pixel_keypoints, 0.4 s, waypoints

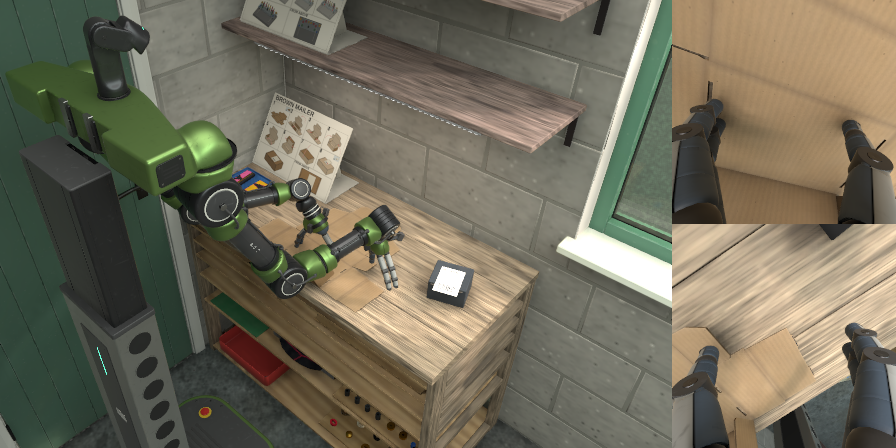R 145 153 1963, 15 85 50, 35 43 -83, 126, tips 0 -82 142, 12 74 147, -12 74 147. L -67 88 2131, 0 78 63, 85 33 -41, 126, tips 0 75 145, 12 -73 146, -12 -74 147. Camera 2274, 0 -78 -62

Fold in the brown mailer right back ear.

R540537511536566510555602511t500507503i500500500m500500500 L478499502496550502463530501t500497501i500506503m500507503
